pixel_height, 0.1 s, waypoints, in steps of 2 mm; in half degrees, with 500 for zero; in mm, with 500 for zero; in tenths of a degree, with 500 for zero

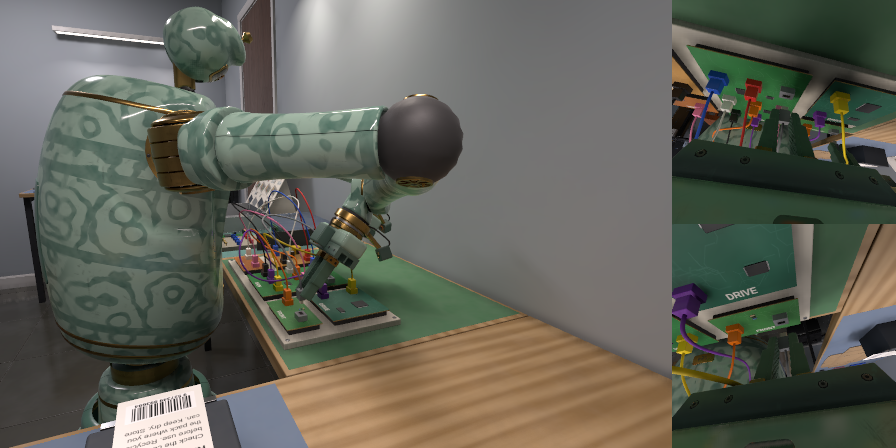R -51 245 638, -56 79 -26, 42 -1 -91, 15. L -4 241 831, -55 79 -27, 42 -1 -91, 15. Base. Camera 1121, 0 20 98, 100 -1 0

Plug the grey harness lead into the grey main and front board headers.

R305295433500500500485 L333261435500500500485 B500500500
